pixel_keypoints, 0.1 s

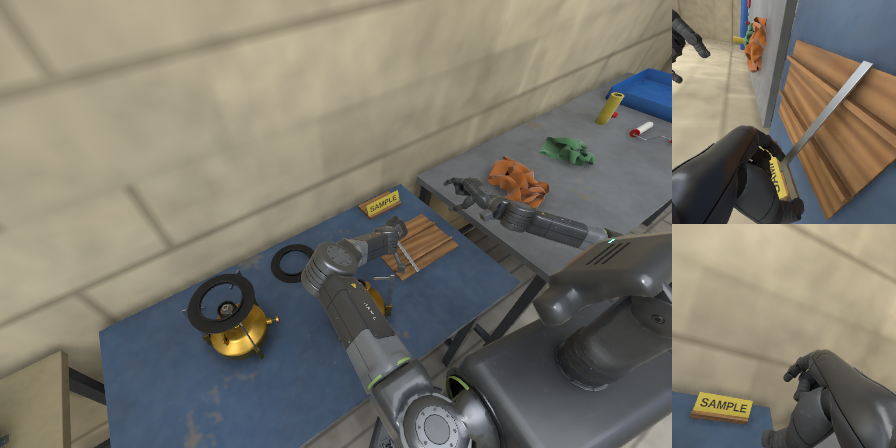R 378 -94 1045, -51 14 85, -18 -98 5, 46, tips 15 5 124, 15 88 126, 6 44 74, -10 41 66, -22 39 59. L 184 40 1134, -29 11 95, -85 42 -31, 34, tips 15 -13 124, 15 -80 126, 6 -44 65, -10 -42 58, -22 -41 53. Base. Camera 939, -5 -67 -74

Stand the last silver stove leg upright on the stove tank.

R644443499614469500610444499t500500500i500501500m500500500r500500500l501500499 L570498457550512463558504459t501493500i501507499m500500501r500500500l500500500 B500500500
